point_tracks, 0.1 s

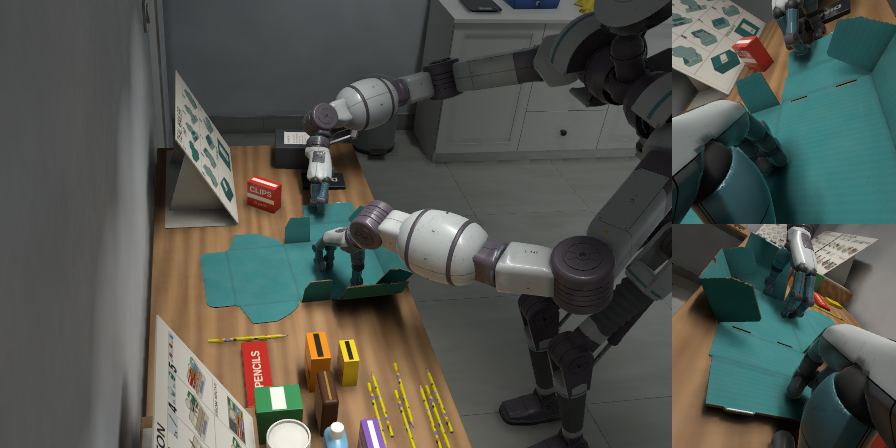R -38 -43 2094, -1 93 36, -11 36 -93, 23, tips 24 28 133, 25 89 135, 8 54 93. L 10 122 1828, -8 82 56, 62 48 -62, 86, tips 20 -2 152, 29 -108 154, 5 -109 153. Base. Camera 1147, 7 -83 -56
0: (321.4, 166.2, 2.051)
1: (322.2, 205.0, 2.114)
2: (320.3, 210.2, 2.074)
3: (0.024, 0.028, 0.133)
4: (0.025, 0.089, 0.135)
5: (0.008, 0.054, 0.093)
10: (343.2, 232.8, 1.760)
11: (353.0, 284.7, 1.795)
12: (325.9, 261.9, 1.861)
13: (0.020, -0.002, 0.152)
14: (0.029, -0.108, 0.154)
15: (0.005, -0.109, 0.153)
base: (0.000, 0.000, 0.000)

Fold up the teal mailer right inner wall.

0: (321.3, 170.4, 2.044)
1: (322.4, 209.3, 2.107)
2: (320.4, 214.6, 2.066)
3: (0.025, 0.028, 0.134)
5: (0.008, 0.055, 0.093)
10: (343.0, 242.0, 1.774)
11: (352.7, 292.9, 1.810)
12: (326.4, 270.6, 1.874)
13: (0.022, -0.006, 0.153)
14: (0.030, -0.110, 0.155)
15: (0.006, -0.110, 0.155)
base: (0.000, 0.000, 0.001)
